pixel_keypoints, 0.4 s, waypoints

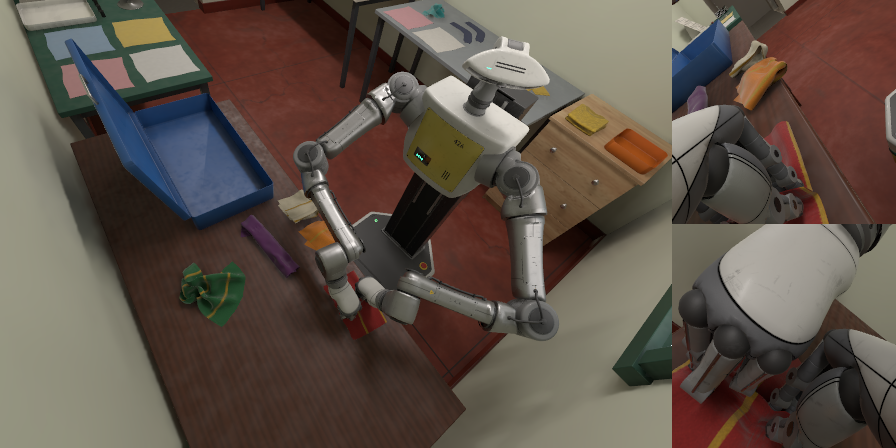R 32 281 995, -14 53 83, 58 73 -37, 0, tips 17 39 134, 26 52 135, 6 54 135, -11 47 60. L 100 245 1028, -14 52 84, 58 74 -35, 0, tips 16 -37 135, 25 -52 135, 7 -54 136, -11 -47 60. Base. Camera 1776, 14 -53 -84

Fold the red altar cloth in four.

R515605491507620492511628492t501514496i497493497m499494497r500499500 L538585492531607493527600493t502483495i497508497m499508496r500501500 B500500500
